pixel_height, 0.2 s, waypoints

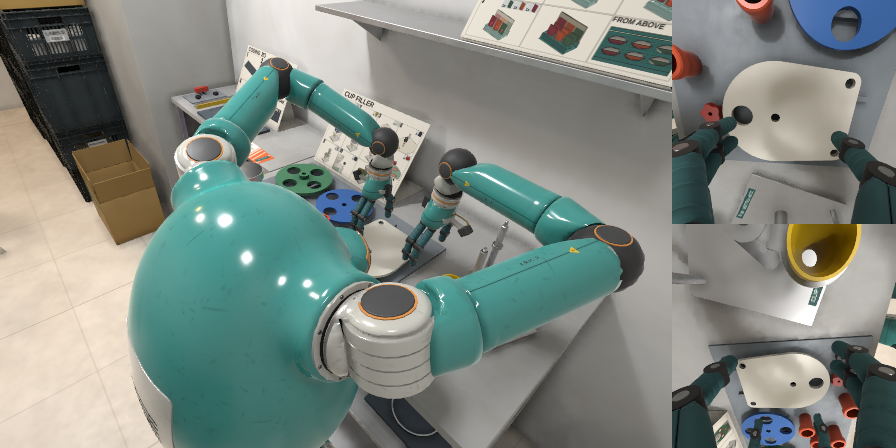R 243 588 669, -5 99 10, -78 3 -63, 103, tips 0 -60 145, 12 60 147, -12 60 147. L 129 626 813, 0 100 -1, 75 1 67, 104, tips 0 61 146, 12 -59 147, -12 -59 147. Base. Camera 748, 3 62 79, 100 -4 0

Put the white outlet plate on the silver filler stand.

R412245134496495497501t500499501i500500500m500500500 L361215107501508500501t500500500i500500500m500500500 B500500500
